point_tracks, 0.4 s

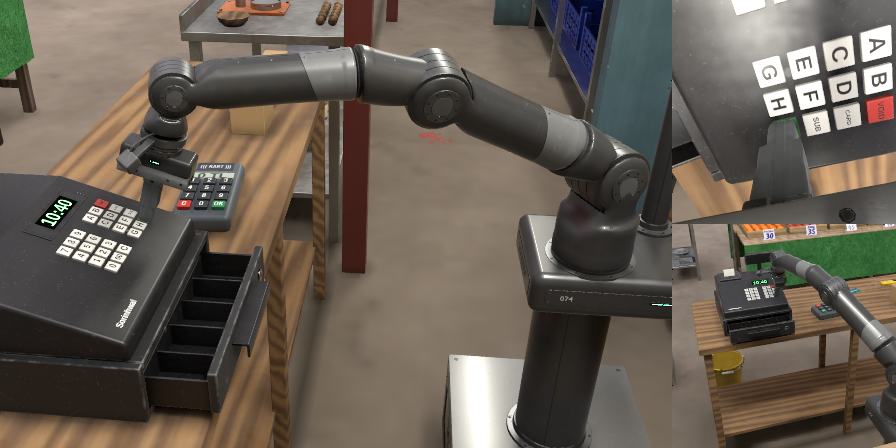R -304 -19 1220, -30 81 50, -95 -31 -7, 0. Camera 1620, 0 -87 -50
0: (160.0, 147.2, 1.160)
1: (152.4, 213.3, 1.220)
2: (140.4, 209.5, 1.219)

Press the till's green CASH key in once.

0: (170.9, 139.7, 1.132)
1: (167.3, 208.7, 1.193)
2: (155.0, 205.4, 1.192)
